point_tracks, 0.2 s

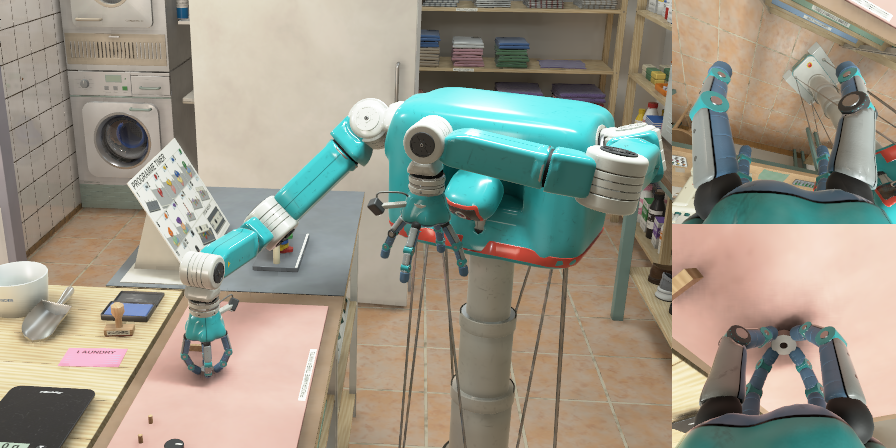R -258 288 1707, -1 94 35, 21 35 -91, 22, tips 0 -18 123, 18 0 122, 0 17 123, -18 0 122. L 149 63 1449, 0 93 36, -86 -18 47, 126, tips 0 73 123, 73 0 123, 0 -73 123, -73 0 123. Base. Camera 902, 0 -93 -35
0: (203.5, 313.0, 1.664)
1: (205.5, 361.5, 1.726)
2: (207.0, 372.0, 1.687)
3: (0.000, -0.018, 0.123)
4: (0.018, 0.000, 0.122)
5: (0.000, 0.017, 0.123)
6: (-0.018, 0.000, 0.122)
10: (425.4, 193.3, 1.406)
11: (384.4, 251.5, 1.483)
12: (462.6, 269.0, 1.414)
13: (0.000, 0.073, 0.123)
14: (0.073, 0.000, 0.123)
15: (0.000, -0.073, 0.123)
16: (-0.073, 0.000, 0.123)
base: (0.000, 0.000, 0.000)

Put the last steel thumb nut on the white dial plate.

0: (202.9, 312.0, 1.663)
1: (205.2, 362.4, 1.718)
2: (206.1, 369.2, 1.694)
3: (0.000, -0.010, 0.119)
4: (0.006, 0.000, 0.117)
5: (0.000, 0.004, 0.116)
6: (-0.005, 0.000, 0.117)
10: (425.3, 193.4, 1.406)
11: (384.4, 251.6, 1.483)
12: (462.5, 269.0, 1.414)
